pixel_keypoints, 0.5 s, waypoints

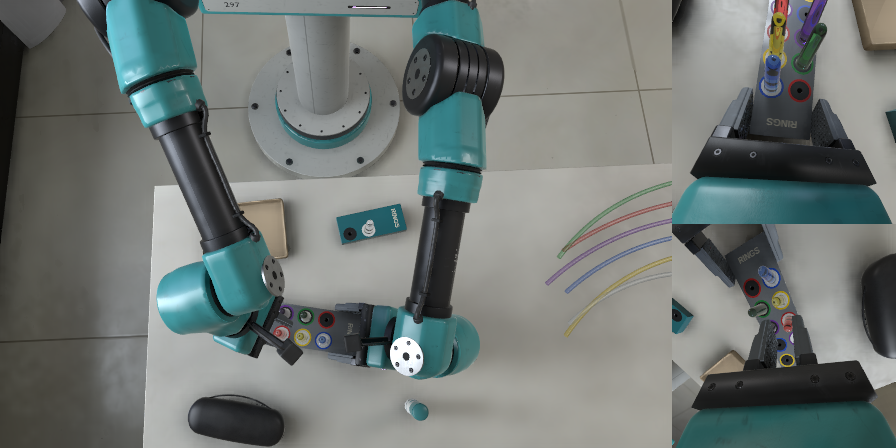R -95 165 805, 41 39 82, -39 89 -22, 22. L 13 184 872, -78 4 62, 15 -96 25, 70. Camera 913, -1 -24 -97

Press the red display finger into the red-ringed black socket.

R401633542446644537436679537 L566670509509627506503694511
